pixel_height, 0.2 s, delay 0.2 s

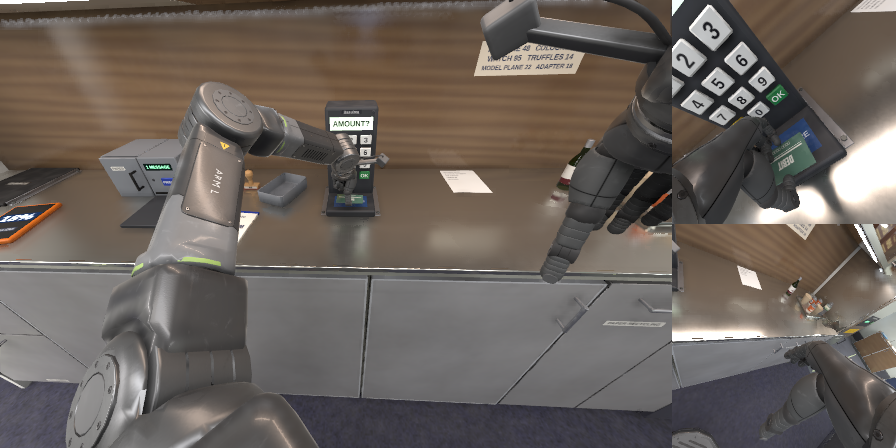R 227 165 190, 0 100 0, 74 0 67, 96, tips 15 -12 123, 21 106 124, 4 106 125, -13 107 122, -28 104 102. L 33 421 698, 0 100 0, -8 0 -100, 30, tips 16 -16 108, 16 -78 108, 6 -44 68, -9 -40 60, -21 -39 54. Camera 472, -2 60 80, 100 3 0

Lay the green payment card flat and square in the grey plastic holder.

R570238307 L344198059503503500485t500496500i500504499m500499497r499499499l500499499
